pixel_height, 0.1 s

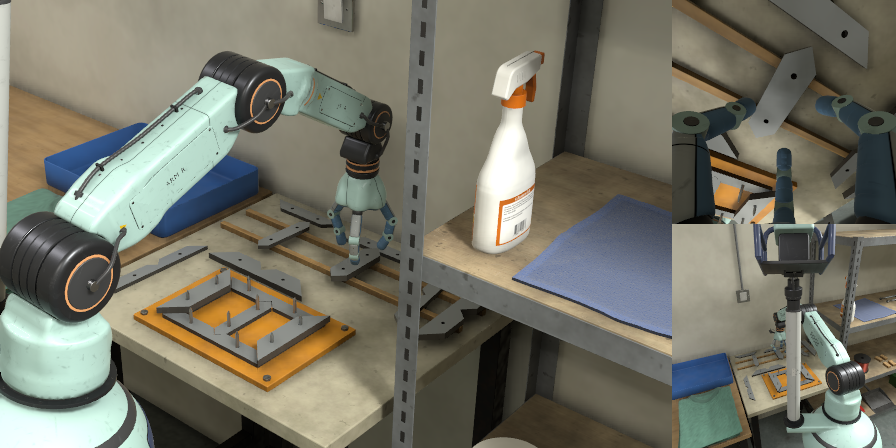R 55 994 1792, -2 100 1, 76 2 -65, 69, tips 0 -40 147, 38 22 147, -38 22 146. Base. Camera 1059, 1 47 88, 100 -1 0

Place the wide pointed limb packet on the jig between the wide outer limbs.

R360244063501500500499t500500500i500500500m500500500 B500500500
